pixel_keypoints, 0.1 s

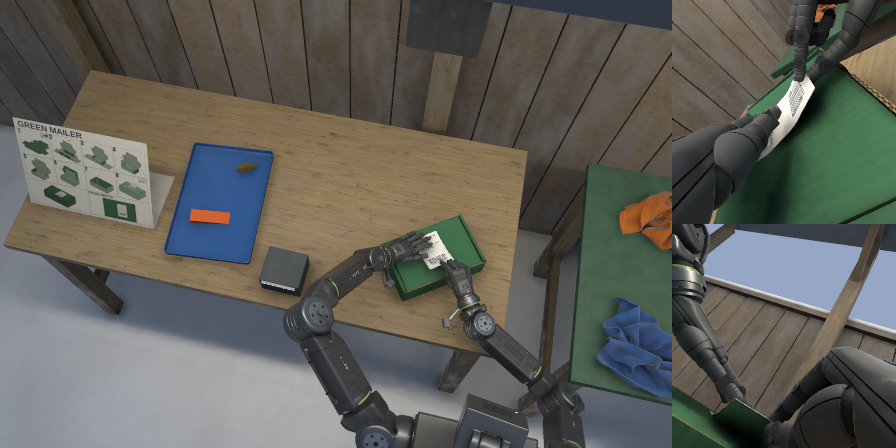R 303 114 1807, -36 -52 77, -11 -80 -59, 0, tips 13 33 104, 14 42 105, 5 38 54, -9 35 49, -18 35 44. L 208 105 1865, 20 31 93, -81 58 -3, 25, tips 46 -87 62, 23 -120 81, 3 -128 86, -15 -121 81, -33 -103 71. Base. Camera 2594, -2 -43 -90

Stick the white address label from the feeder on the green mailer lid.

R627596500t501505498i501493497m500500499r500500500l500500499 L565536502562560502576544502t499500500i500500501m500500500 B500500500
